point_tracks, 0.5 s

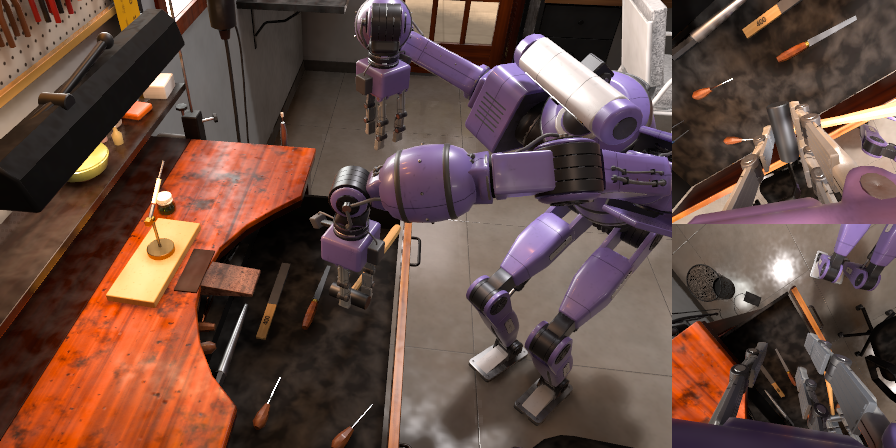R 99 -211 1249, 0 75 66, 60 52 -60, 50. L 27 134 1087, 0 76 65, 47 -57 67, 29. Camera 1668, 0 -76 -65
0: (381.3, 81.0, 1.170)
1: (368.6, 123.5, 1.270)
2: (388.8, 136.6, 1.228)
10: (349.8, 246.3, 1.009)
11: (354.4, 283.0, 1.103)
12: (343.1, 299.2, 1.070)

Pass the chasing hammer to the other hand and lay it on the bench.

0: (401.6, 118.8, 1.111)
1: (386.7, 160.6, 1.211)
2: (408.6, 175.4, 1.168)
10: (323.4, 192.1, 1.044)
11: (328.0, 236.8, 1.128)
12: (320.1, 241.1, 1.118)
